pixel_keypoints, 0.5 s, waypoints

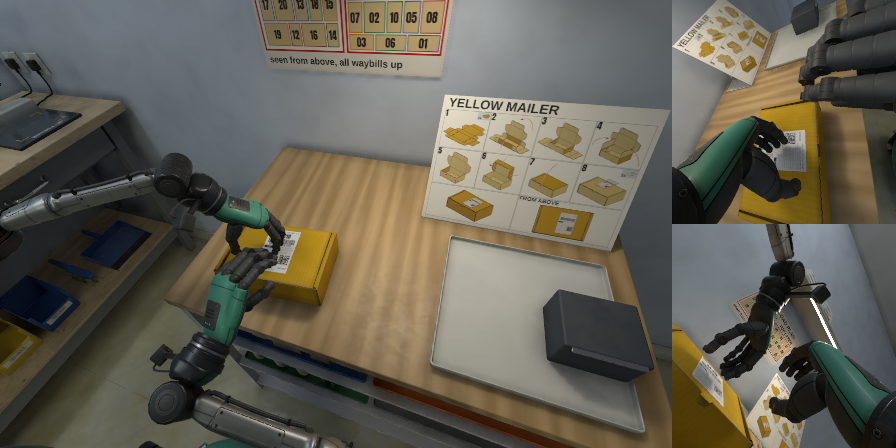R -127 86 549, 60 -30 75, -14 -95 -27, 40, tips 15 19 125, 21 74 125, 4 74 125, -12 75 122, -28 77 109. L -166 57 653, 0 75 66, -97 16 -18, 57, tips 15 -12 124, 21 -82 125, 4 -84 126, -12 -83 122, -28 -85 109. Base. Camera 1392, -9 -67 -73

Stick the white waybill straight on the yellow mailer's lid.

R380614479445590484437540481t500500500i500500500m500500500r500500500l500500500 L410493510404561509437552508t500500500i500500500m500501500r500501500l500500500 B500500500
